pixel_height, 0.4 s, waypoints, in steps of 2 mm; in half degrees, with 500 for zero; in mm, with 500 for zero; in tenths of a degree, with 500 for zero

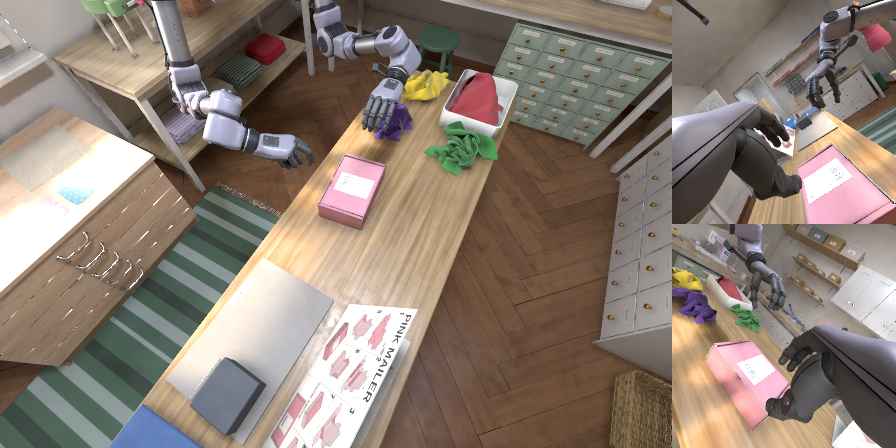R -122 665 584, 38 93 2, 93 -38 4, 50, tips 15 14 124, 23 80 125, 5 79 125, -11 40 66, -27 37 59. L 92 641 705, -26 82 -51, 38 57 73, 51, tips 15 -14 124, 23 -79 125, 5 -80 125, -14 -80 122, -35 -80 109. Base. Camera 1669, -2 87 50, 100 2 0

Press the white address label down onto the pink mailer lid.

R303163498500500500501t500500500i500500501m500500499r500501499l500500500 L370124514500499500501t500500500i500500500m500500500r500500500l500500500 B500500500
